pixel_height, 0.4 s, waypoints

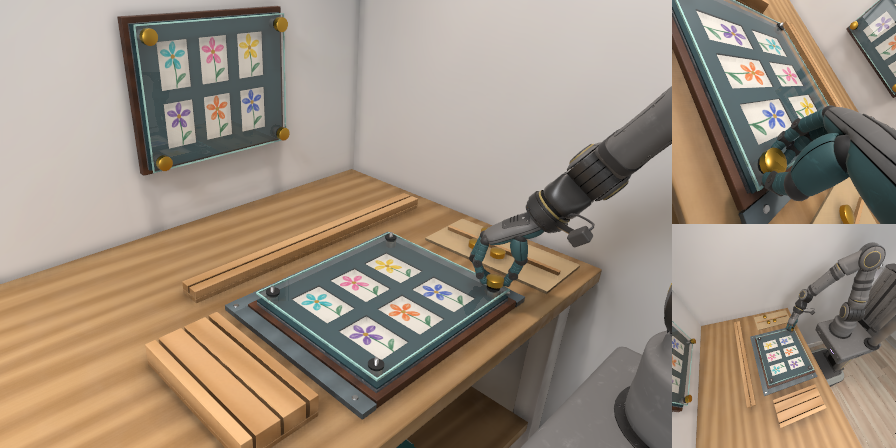R 257 458 727, 0 100 0, -93 0 36, 18, tips 12 24 104, 20 56 105, 5 54 104. Base. Camera 511, 1 45 89, 100 -2 0

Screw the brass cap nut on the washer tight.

R494277053500438500501t500499500i500501500m500501500
